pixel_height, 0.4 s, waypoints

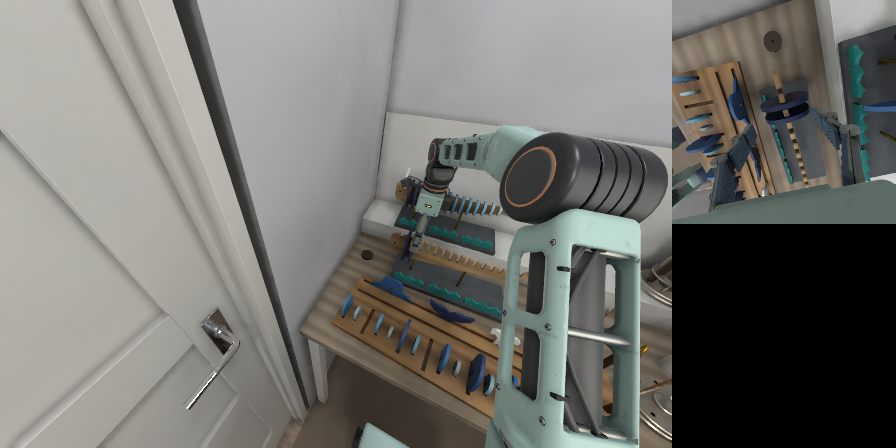R 263 512 546, -1 100 1, 45 -1 89, 98. Base. Camera 699, 0 64 76, 100 0 0

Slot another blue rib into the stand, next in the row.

R434249211499502500500 B500500500
